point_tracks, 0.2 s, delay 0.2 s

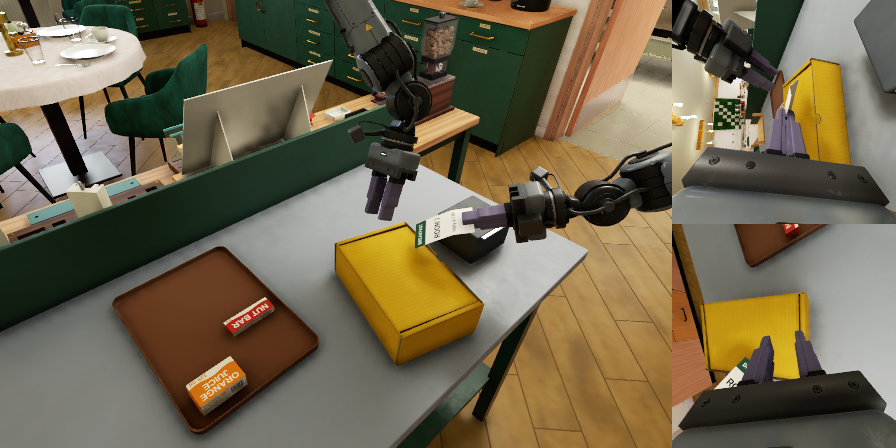R 83 -25 801, -23 94 23, -54 -33 78, 32. L 242 -7 753, -93 14 34, 31 78 54, 0. Base. Camera 628, 0 -78 -63
0: (394.6, 148.6, 0.772)
1: (386.7, 213.9, 0.781)
2: (370.0, 205.9, 0.821)
10: (540.7, 209.4, 0.713)
11: (469.0, 223.6, 0.759)
12: (467.4, 214.8, 0.748)
base: (0.000, 0.000, 0.000)

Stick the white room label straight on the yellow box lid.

0: (382.7, 146.4, 0.800)
1: (378.2, 209.6, 0.804)
2: (359.4, 204.1, 0.831)
10: (521.4, 206.3, 0.723)
11: (453.5, 228.7, 0.752)
12: (451.5, 218.9, 0.738)
